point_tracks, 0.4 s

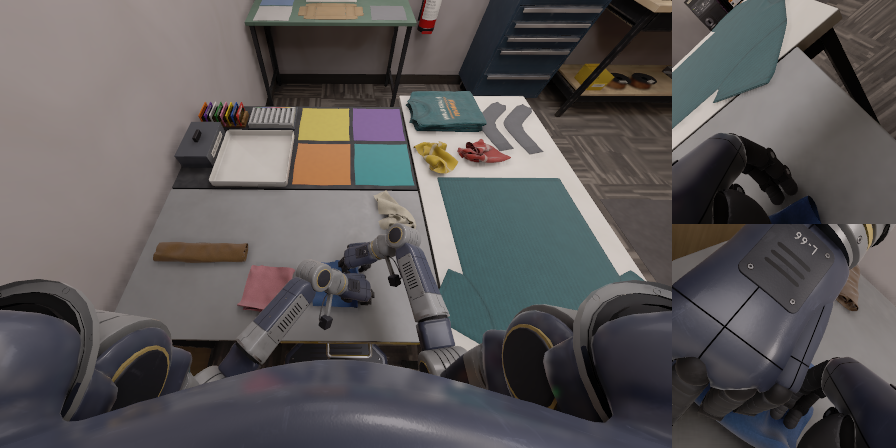R 62 153 771, 0 50 87, -100 0 0, 26, tips 15 26 124, 24 67 125, 6 67 125, -10 40 66, -21 39 59. L 62 237 723, 0 50 87, -100 0 0, 26, tips 15 -27 124, 24 -67 125, 6 -67 125, -10 -41 64, -22 -39 59. Base. Head 0 60. Camera 1530, 0 -50 -87
0: (356.4, 255.3, 0.667)
1: (360.4, 268.8, 0.771)
2: (346.6, 268.8, 0.771)
3: (0.015, 0.026, 0.124)
4: (0.024, 0.067, 0.125)
5: (0.006, 0.067, 0.125)
6: (-0.010, 0.040, 0.066)
7: (-0.021, 0.039, 0.059)
10: (358.1, 289.3, 0.619)
11: (347.6, 298.8, 0.723)
12: (362.2, 298.8, 0.723)
13: (0.015, -0.027, 0.124)
14: (0.024, -0.067, 0.125)
15: (0.006, -0.067, 0.125)
16: (-0.010, -0.041, 0.064)
17: (-0.022, -0.039, 0.059)
base: (0.000, 0.000, 0.000)
head: (0.002, 1.048)

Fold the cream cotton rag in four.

0: (358.6, 253.3, 0.655)
1: (362.3, 267.3, 0.759)
2: (348.4, 267.3, 0.759)
10: (360.3, 287.9, 0.607)
11: (349.3, 297.7, 0.711)
12: (364.1, 297.7, 0.711)
13: (0.015, -0.026, 0.125)
15: (0.006, -0.068, 0.125)
16: (-0.010, -0.041, 0.065)
17: (-0.021, -0.039, 0.059)
head: (0.004, 1.047)
